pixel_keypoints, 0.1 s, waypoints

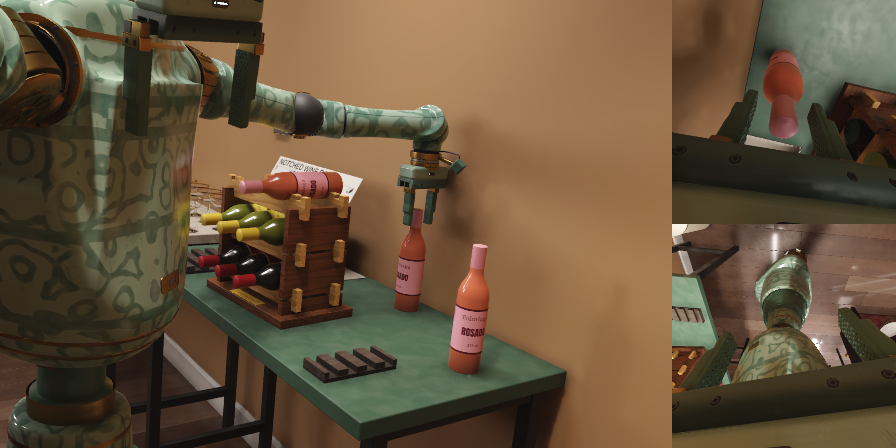R -135 -100 642, -16 93 33, -63 16 -76, 110. L 184 -11 1541, -10 98 20, -77 5 -63, 55. Base. Camera 495, 9 -98 -20

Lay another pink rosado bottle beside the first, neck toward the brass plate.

R368145500 L586423502568503502591500502 B500500500
